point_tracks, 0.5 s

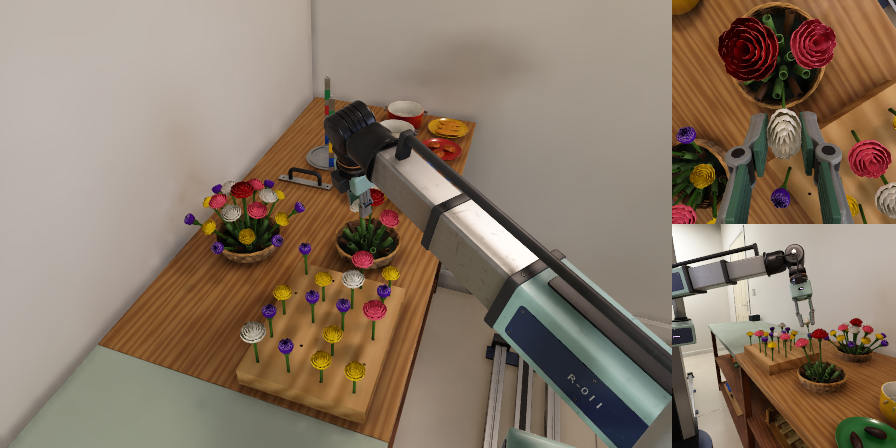R 49 -40 1024, 11 54 83, 57 65 -50, 25. Camera 773, 1 -77 -64
0: (354.4, 166.7, 0.924)
1: (352.4, 196.8, 1.036)
2: (365.3, 210.4, 1.013)

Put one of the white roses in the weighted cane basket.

0: (355.0, 170.9, 0.933)
1: (353.3, 200.3, 1.044)
2: (365.5, 213.4, 1.022)
